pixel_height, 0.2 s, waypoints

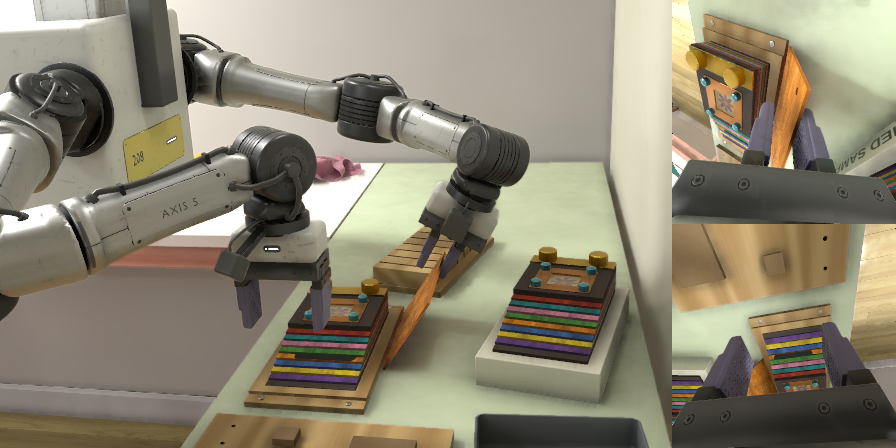R -80 381 875, 0 100 0, -97 0 24, 70. L 113 424 1125, -46 88 11, 86 47 -20, 22. Base. Camera 524, -2 30 95, 100 6 0

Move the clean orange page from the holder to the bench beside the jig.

L434260100500500500540 B500500500
